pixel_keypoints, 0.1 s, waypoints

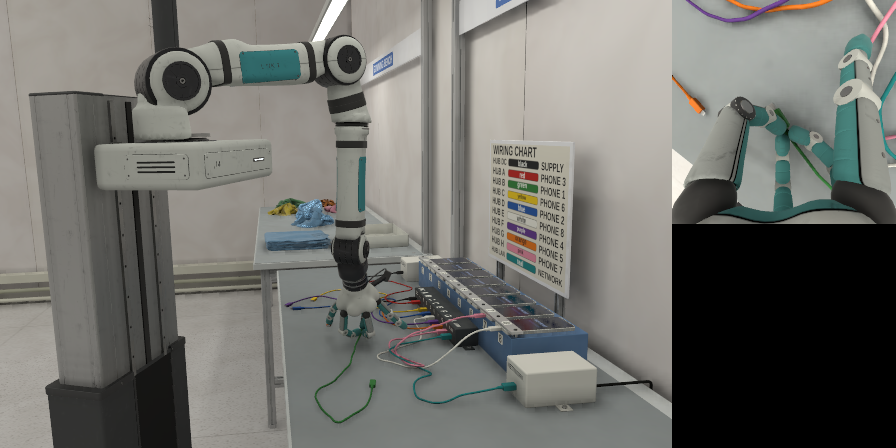R 66 267 1416, 14 85 52, -25 53 -81, 8, tips 0 -10 130, 97 -32 142, 9 9 132, -9 9 132, -94 -31 143. Base. Camera 1366, -3 -99 -16

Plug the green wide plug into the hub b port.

R520594498527646496524655501t500501500i504499497m498500499r503498498l499500500 B500500499
